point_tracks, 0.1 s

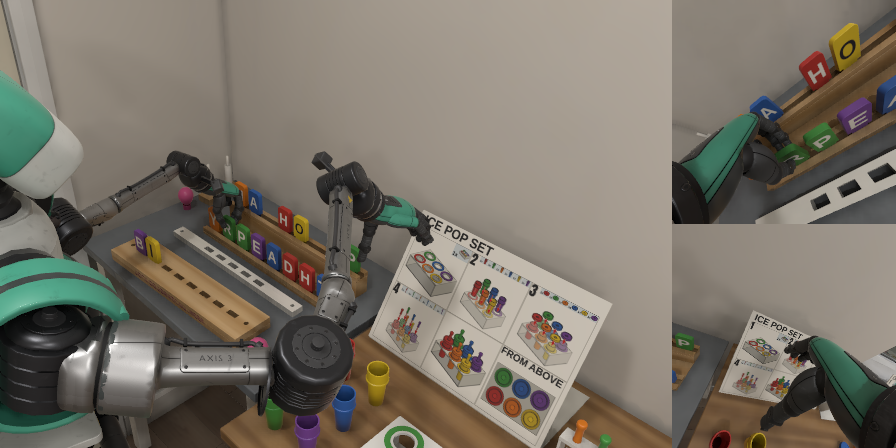R 97 37 1211, 2 74 67, 86 -35 36, 96, tips 15 -12 123, 21 106 124, 4 106 125, -13 107 122, -28 104 102. L -275 -7 1706, -3 85 53, -69 37 -62, 15, tips 15 -32 124, 23 -62 126, 6 -61 125, -10 -40 66, -22 -39 59. Base. Camera 993, 2 -84 -54
0: (390.6, 192.0, 1.131)
1: (361.4, 255.0, 1.190)
2: (414.7, 231.8, 1.232)
3: (0.015, -0.012, 0.123)
4: (0.021, 0.106, 0.124)
5: (0.004, 0.106, 0.125)
6: (-0.013, 0.107, 0.122)
7: (-0.028, 0.104, 0.102)
10: (224.5, 178.8, 1.642)
11: (222.0, 222.7, 1.695)
12: (232.8, 217.7, 1.717)
13: (0.015, -0.032, 0.124)
14: (0.023, -0.062, 0.126)
15: (0.006, -0.061, 0.125)
16: (-0.010, -0.040, 0.066)
17: (-0.022, -0.039, 0.059)
base: (0.000, 0.000, 0.000)

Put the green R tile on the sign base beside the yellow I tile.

0: (390.7, 192.0, 1.131)
1: (361.5, 255.0, 1.190)
2: (414.8, 231.8, 1.232)
10: (224.5, 178.8, 1.642)
11: (223.3, 222.1, 1.698)
12: (231.5, 218.3, 1.714)
13: (0.015, -0.036, 0.124)
14: (0.023, -0.058, 0.126)
15: (0.006, -0.056, 0.125)
16: (-0.010, -0.040, 0.065)
17: (-0.021, -0.039, 0.059)
